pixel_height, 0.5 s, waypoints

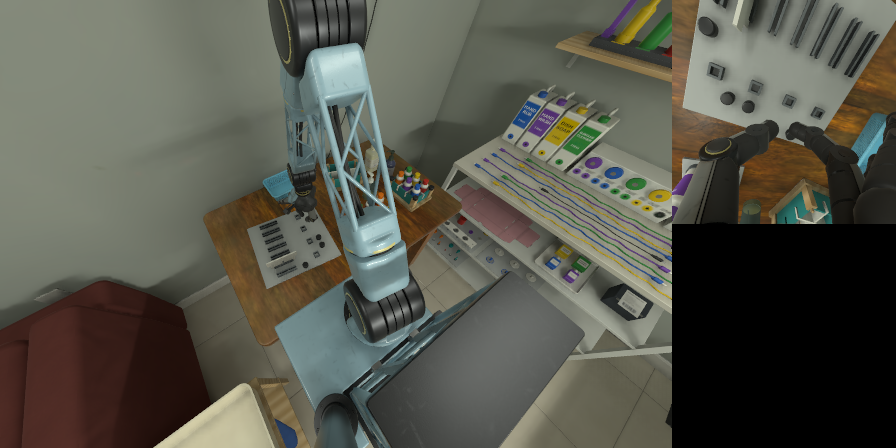R -140 805 599, -8 99 8, -74 -11 66, 13, tips 0 -19 176, 30 125 157, 0 17 178, -30 124 157. Camera 948, 0 82 57, 100 0 0

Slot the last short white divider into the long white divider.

R288249106500543500499t500501500i500500500m500499499r500500500
